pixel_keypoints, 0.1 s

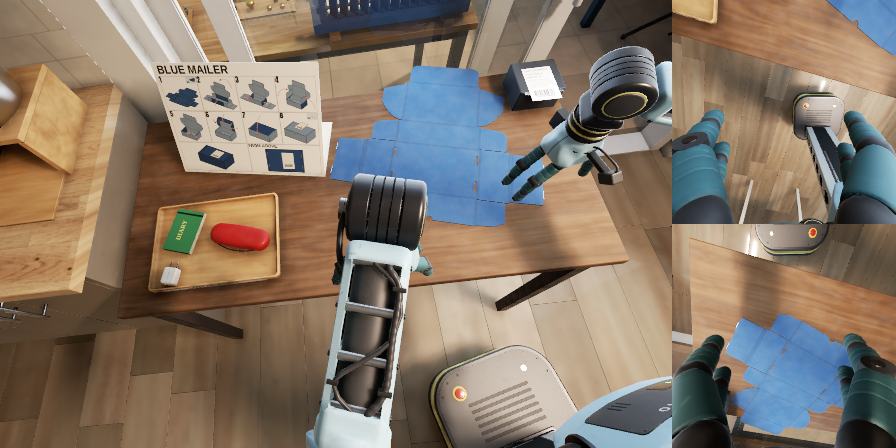R 388 -90 654, 10 40 91, -94 35 -5, 112, tips 19 -66 131, 19 66 131, -19 66 131, -19 -66 131. L 70 76 535, 10 40 91, 94 -35 5, 112, tips 19 66 131, 19 -66 131, -19 -66 131, -19 66 131. Base. Camera 859, -10 -40 -91

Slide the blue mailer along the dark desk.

R741365500 L546534500585550500504597500 B522552462
